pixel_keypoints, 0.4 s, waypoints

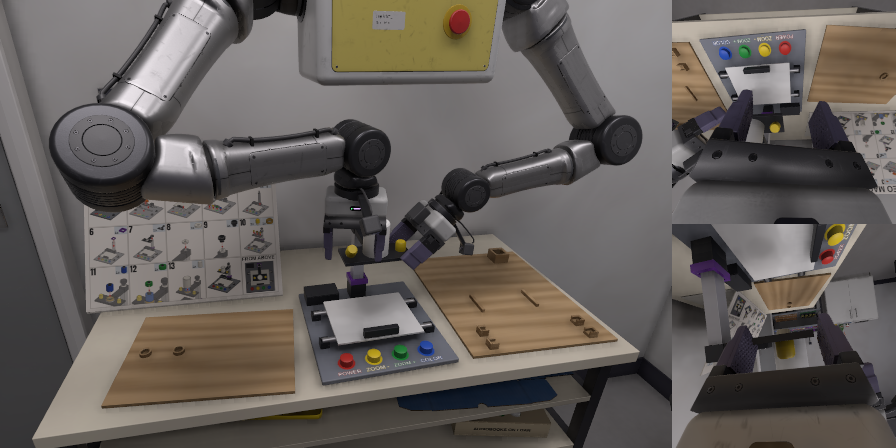R 137 53 845, -70 70 14, 23 41 -88, 76. L 29 42 685, -2 89 45, -100 -4 2, 70. Base. Camera 584, 1 -91 -41

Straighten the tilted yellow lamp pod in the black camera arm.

R608476500 L515437515499527535524538511 B500500500
